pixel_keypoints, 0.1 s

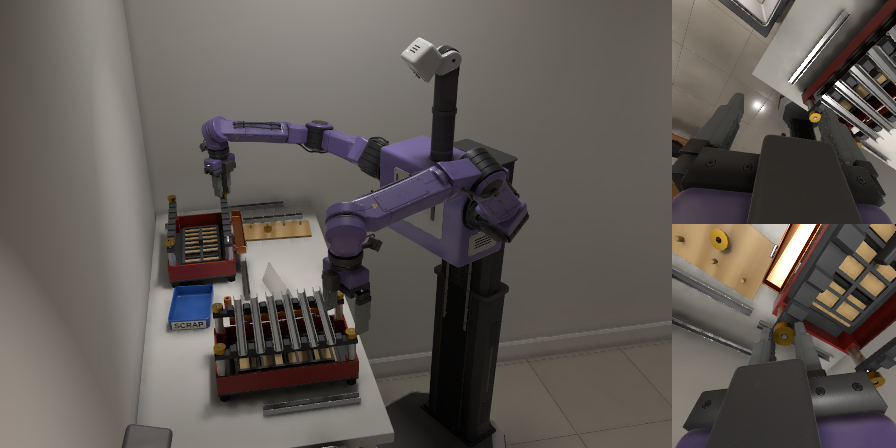R -372 -107 2247, 1 89 46, -61 37 -70, 27. L 20 186 1404, 1 89 46, -59 -37 72, 94. Base. Camera 1975, -1 -89 -46

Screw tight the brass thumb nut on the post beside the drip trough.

R383399500390449494383450506 L509559500 B500500500
